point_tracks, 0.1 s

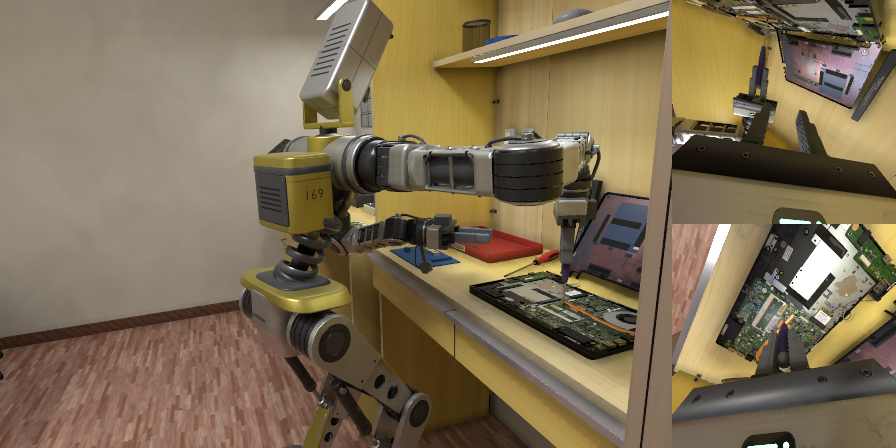R 455 63 862, 6 97 22, 38 -22 90, 13. L 336 27 982, 90 5 -43, 43 -22 87, 36. Base. Camera 399, -5 -97 -22
0: (568.8, 194.8, 0.836)
1: (565.8, 257.3, 0.847)
2: (564.4, 252.4, 0.877)
10: (431.2, 232.0, 1.034)
11: (485.9, 232.0, 1.006)
12: (482.6, 238.1, 0.957)
base: (0.000, 0.000, 0.000)

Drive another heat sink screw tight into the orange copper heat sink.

0: (568.9, 196.3, 0.837)
1: (562.6, 257.4, 0.857)
2: (567.8, 255.1, 0.869)
10: (431.4, 232.2, 1.034)
11: (486.1, 232.2, 1.007)
12: (482.8, 238.3, 0.958)
